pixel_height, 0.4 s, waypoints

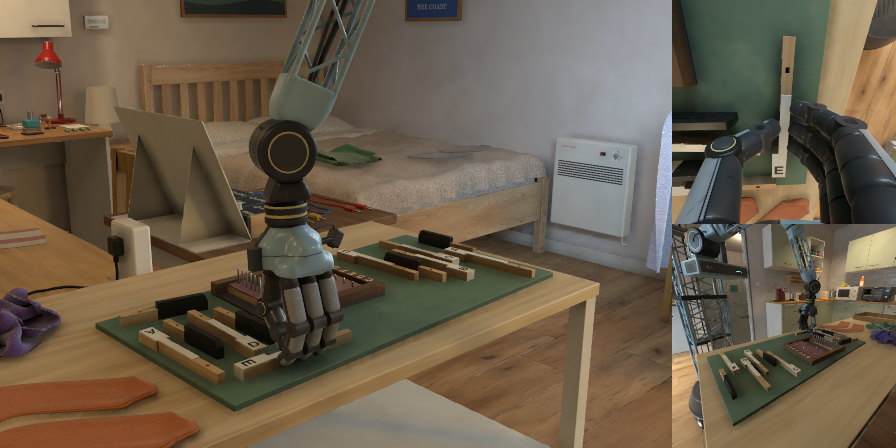R -62 437 988, 4 100 -5, 66 -6 -75, 8, tips 0 -16 176, 30 15 178, 0 15 178, -30 15 178. Camera 473, 0 26 97, 100 0 0

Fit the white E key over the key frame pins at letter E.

R292299097500520499492t500510496i500496499m500496499r500496499
